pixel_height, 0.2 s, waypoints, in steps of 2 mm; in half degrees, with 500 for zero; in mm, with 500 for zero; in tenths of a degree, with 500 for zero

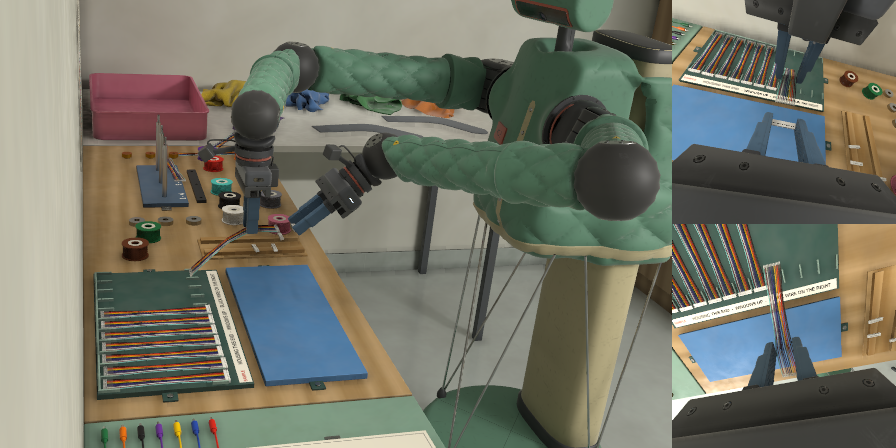R -108 597 1458, 0 100 1, -27 0 96, 24. L -20 599 1484, -74 64 -20, -26 0 97, 32. Base. Camera 1545, 3 37 93, 100 -9 0

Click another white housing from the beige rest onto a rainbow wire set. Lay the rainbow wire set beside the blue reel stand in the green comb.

R249222474500500500477 L287223472500500500469 B500500500
